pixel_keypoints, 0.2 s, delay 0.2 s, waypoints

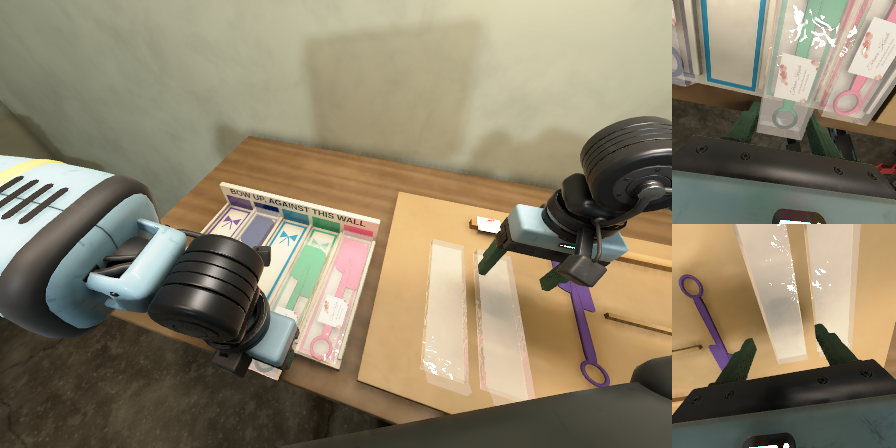R 288 80 394, 0 66 75, -95 -23 20, 83. L -106 191 370, 0 66 75, 95 24 -21, 62. Base. Head -8 49. Camera 438, 0 -66 -75

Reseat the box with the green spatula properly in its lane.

R731500500713586500643561499 L406647497457704497403673502 B500500500
